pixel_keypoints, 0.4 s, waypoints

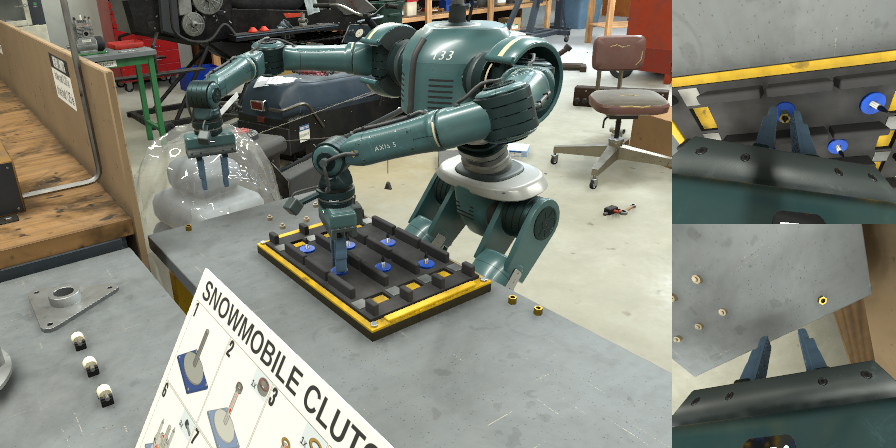R -286 -98 1465, 5 92 40, -95 17 -27, 39. L 6 72 1167, 5 92 40, -23 -38 90, 19. Base. Camera 585, -5 -91 -40

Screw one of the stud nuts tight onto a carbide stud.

R373363500 L499467500493553492512558509
